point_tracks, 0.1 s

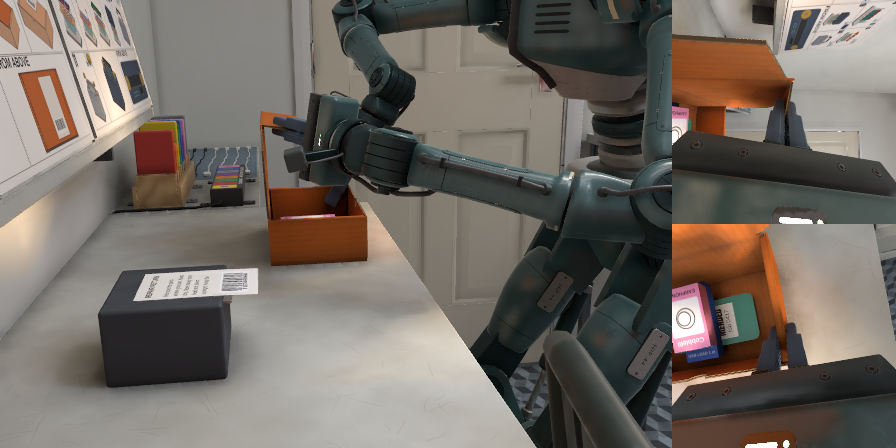R -7 -45 1159, -47 86 18, -11 -26 96, 9. L -73 -134 947, -66 -27 70, 15 -96 -23, 2. Base. Camera 302, -3 -97 -26
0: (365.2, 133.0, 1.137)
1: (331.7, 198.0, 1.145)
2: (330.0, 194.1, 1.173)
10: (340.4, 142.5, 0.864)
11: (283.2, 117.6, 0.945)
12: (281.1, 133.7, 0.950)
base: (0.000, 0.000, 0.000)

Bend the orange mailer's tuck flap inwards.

0: (365.4, 133.0, 1.138)
1: (331.7, 197.5, 1.149)
2: (330.4, 194.8, 1.169)
10: (340.5, 144.4, 0.866)
11: (282.5, 120.8, 0.946)
12: (280.7, 135.2, 0.951)
